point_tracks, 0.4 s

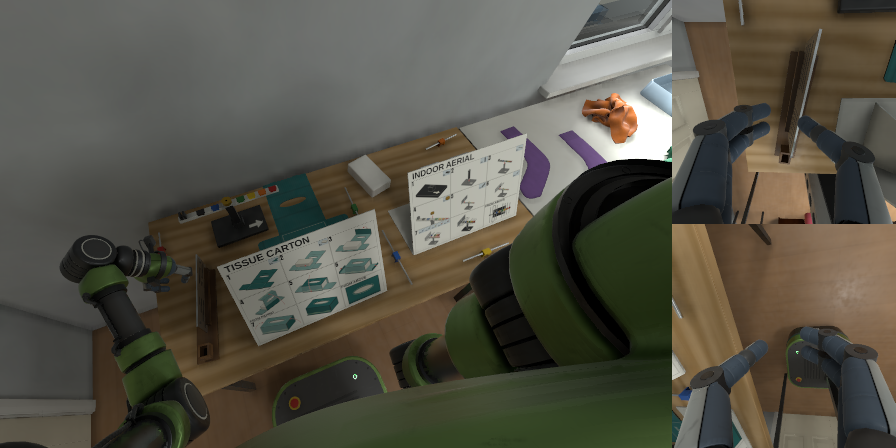R 455 241 870, -5 40 91, 36 86 -36, 36, tips 0 -27 145, 12 26 147, -12 26 146. L -430 154 815, -5 45 89, 96 -24 17, 30, tips 0 24 145, 12 -23 147, -12 -23 146. Base. Camera 1708, 0 -50 -86
0: (520.8, 300.8, 0.760)
1: (490.0, 298.7, 0.880)
2: (500.8, 317.5, 0.860)
3: (0.000, -0.027, 0.145)
4: (0.012, 0.026, 0.147)
5: (-0.012, 0.026, 0.146)
10: (151.5, 266.1, 0.708)
11: (183.0, 278.3, 0.820)
12: (163.4, 283.3, 0.811)
13: (0.000, 0.024, 0.145)
14: (0.012, -0.023, 0.147)
15: (-0.012, -0.023, 0.146)
base: (0.000, 0.000, 0.000)

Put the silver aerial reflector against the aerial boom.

0: (520.9, 300.8, 0.760)
1: (490.1, 298.7, 0.880)
2: (500.9, 317.5, 0.860)
4: (0.012, 0.025, 0.147)
5: (-0.012, 0.027, 0.147)
10: (169.9, 267.5, 0.742)
11: (199.2, 281.7, 0.849)
12: (180.7, 285.7, 0.843)
15: (-0.012, -0.023, 0.147)
